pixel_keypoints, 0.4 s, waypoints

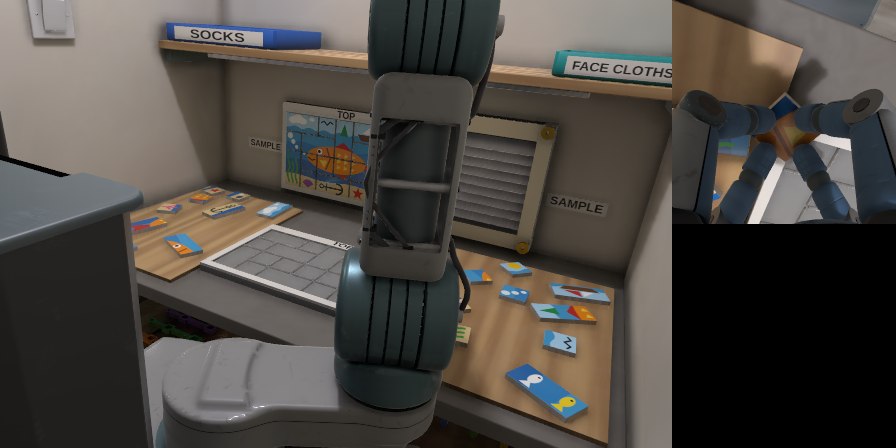R 81 123 768, -6 93 37, -57 -33 75, 28, tips 0 -23 155, 24 0 155, 0 24 155, -22 0 155. Base. Camera 455, 6 -93 -37

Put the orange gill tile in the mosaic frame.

R500471619496573619495561608t500509496i484500492m500485493r517500491 B500500500
